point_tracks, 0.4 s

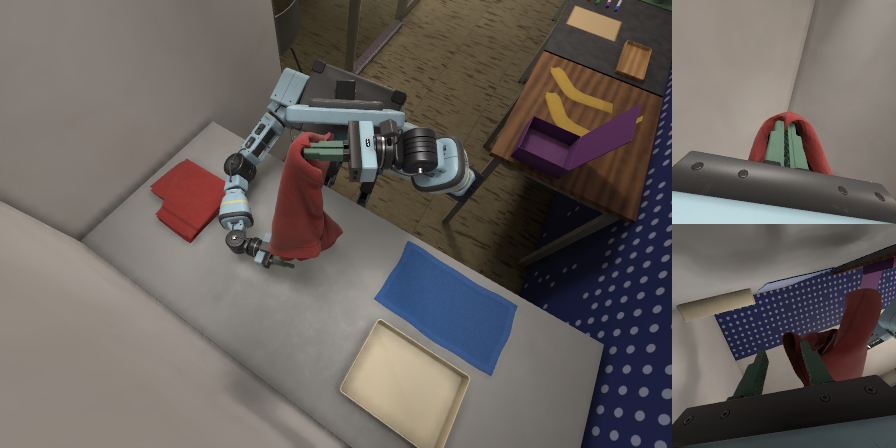R -147 118 1054, 96 26 -9, 27 -87 41, 46. L -49 -138 575, -100 1 -5, -3 -90 43, 3. Base. Camera 1907, 4 -43 -90
0: (260.1, 247.9, 1.065)
1: (289.3, 265.9, 1.040)
2: (295.6, 248.5, 1.068)
10: (372.2, 150.4, 0.581)
11: (309.3, 145.2, 0.580)
12: (309.2, 154.9, 0.570)
base: (0.000, 0.000, 0.000)

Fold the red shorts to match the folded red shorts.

0: (261.0, 248.0, 1.065)
1: (290.3, 266.1, 1.040)
2: (296.6, 248.7, 1.067)
10: (372.1, 150.2, 0.581)
11: (309.2, 145.4, 0.579)
12: (309.1, 153.9, 0.570)
